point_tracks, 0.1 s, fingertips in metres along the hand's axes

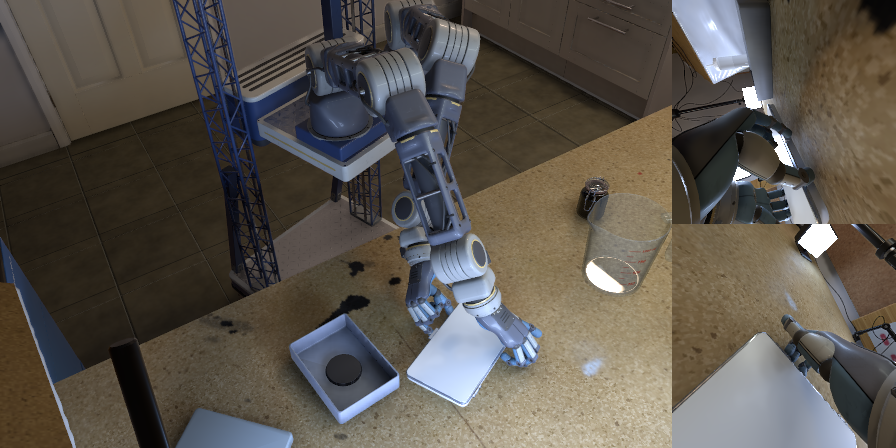R 301 226 1063, 4 71 70, 80 40 -45, 0, tips 54 80 67, 19 67 88, 4 71 95, -11 50 81. L 193 185 1104, 59 80 10, 61 -53 59, 35, tips 14 -2 104, 17 -63 107, 6 -37 62, -8 -28 56. Camera 909, -8 -74 -67
0: (513.8, 307.9, 0.979)
1: (496.9, 345.7, 1.068)
2: (507.2, 351.3, 1.059)
3 thumb: (0.054, 0.080, 0.067)
4 index: (0.019, 0.067, 0.088)
5 middle: (0.004, 0.071, 0.095)
6 ring: (-0.011, 0.050, 0.081)
10: (401.3, 270.7, 1.092)
11: (445.7, 312.5, 1.120)
12: (430.6, 330.9, 1.088)
13 thumb: (0.014, -0.002, 0.104)
14 index: (0.017, -0.063, 0.107)
15 middle: (0.006, -0.037, 0.062)
16 ring: (-0.008, -0.028, 0.056)

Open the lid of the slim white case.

0: (513.7, 308.6, 0.977)
1: (497.0, 346.5, 1.066)
2: (507.3, 352.1, 1.056)
3 thumb: (0.055, 0.080, 0.066)
4 index: (0.019, 0.068, 0.088)
5 middle: (0.004, 0.071, 0.094)
6 ring: (-0.011, 0.049, 0.081)
10: (401.4, 271.2, 1.091)
11: (446.9, 311.2, 1.123)
12: (430.2, 332.2, 1.087)
13 thumb: (0.012, 0.003, 0.103)
14 index: (0.016, -0.066, 0.107)
16 ring: (-0.008, -0.028, 0.057)
